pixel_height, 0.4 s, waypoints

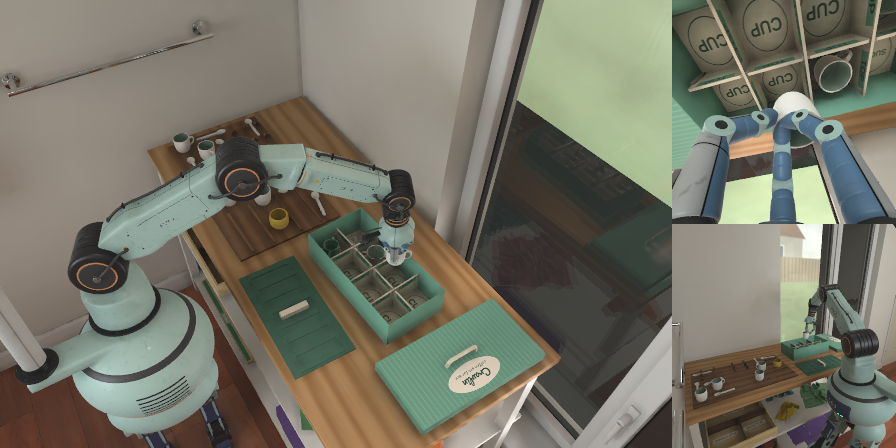R 148 1120 934, 7 99 12, 16 -13 98, 0, tips 0 -15 145, 5 0 146, -4 0 145. Base. Camera 1274, 0 73 68, 100 0 0

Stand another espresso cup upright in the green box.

R397259131500502500514t500516491i476489482m523489482
